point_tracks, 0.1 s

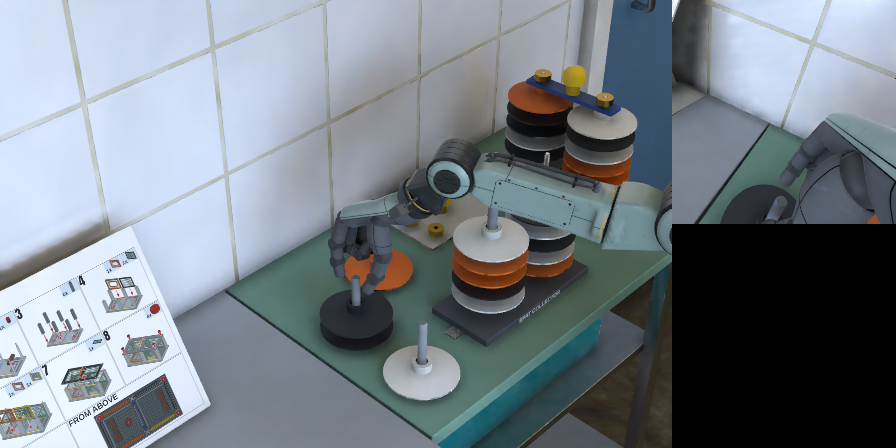R 30 82 1758, -18 90 39, -72 -39 58, 25, tips 20 26 148, 20 87 150, 8 53 90, -13 49 79. Base. Camera 1213, -3 -81 -59
0: (368.3, 205.7, 1.711)
1: (364.0, 280.5, 1.745)
2: (343.5, 268.7, 1.771)
3: (0.020, 0.026, 0.148)
4: (0.020, 0.087, 0.150)
5: (0.008, 0.053, 0.090)
6: (-0.013, 0.049, 0.079)
base: (0.000, 0.000, 0.000)

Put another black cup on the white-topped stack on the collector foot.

0: (370.2, 214.3, 1.720)
1: (365.3, 288.4, 1.754)
2: (345.2, 276.4, 1.780)
5: (0.008, 0.053, 0.089)
6: (-0.013, 0.048, 0.079)
